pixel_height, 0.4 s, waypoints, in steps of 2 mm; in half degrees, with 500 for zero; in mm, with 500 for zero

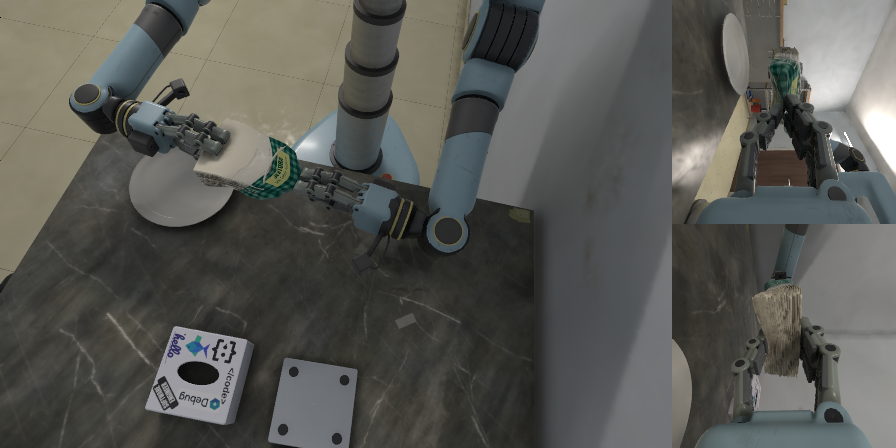R -162 505 366, 93 -1 -36, 1 -100 5, 31. L -29 510 310, -93 -2 36, 2 -100 2, 2. Camera 1400, 4 90 43, 100 -5 0

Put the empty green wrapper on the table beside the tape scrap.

R236155448500500500492 L307185445500500500498
